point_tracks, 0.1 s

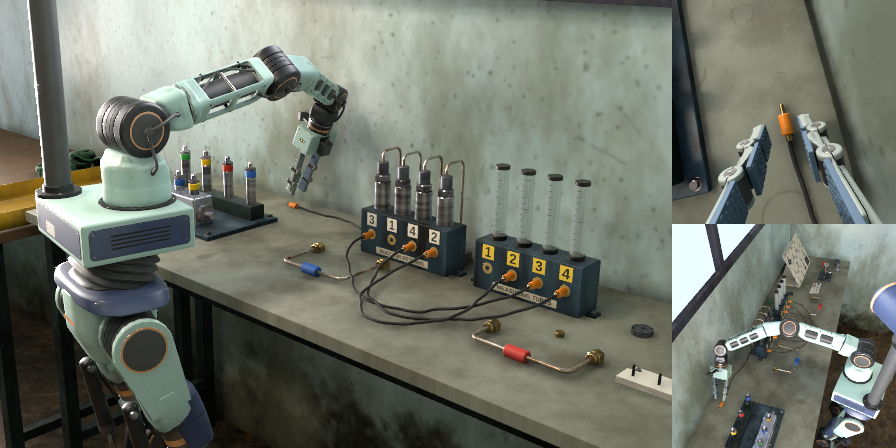R -101 -105 2423, -31 78 55, 69 -21 69, 32. Base. Camera 700, 1 -95 -30
0: (310.5, 147.0, 2.357)
1: (290.1, 185.7, 2.405)
2: (304.2, 182.0, 2.441)
base: (0.000, 0.000, 0.000)

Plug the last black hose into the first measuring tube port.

0: (310.5, 147.4, 2.358)
1: (291.2, 185.8, 2.408)
2: (303.1, 182.7, 2.439)
